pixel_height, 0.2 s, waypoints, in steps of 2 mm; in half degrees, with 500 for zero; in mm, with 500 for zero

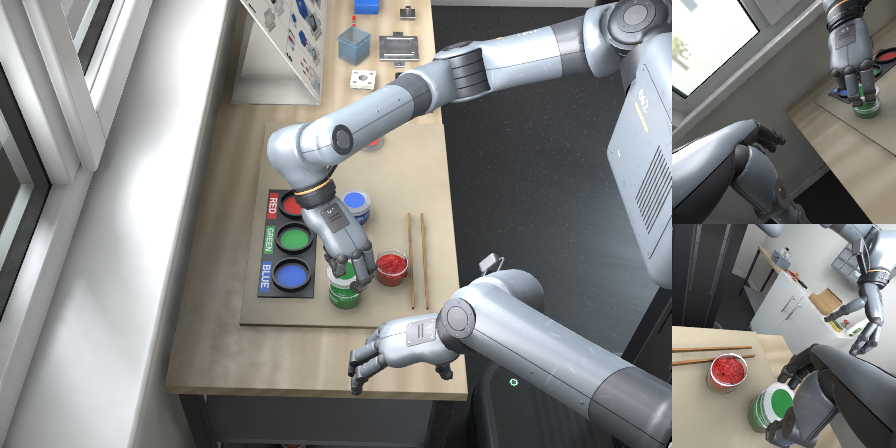R 17 973 741, 1 100 -2, 60 -2 -80, 52, tips 13 8 123, 26 76 125, 6 78 124, -14 43 56. L 88 907 518, -1 100 0, 100 1 -8, 96, tips 17 13 122, 29 -106 123, 6 -107 125, -18 -107 121. Camera 1818, 0 76 65, 100 0 0

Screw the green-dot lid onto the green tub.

R347271417495500507485t502525497i499489498m500487496r500500500 L402368456
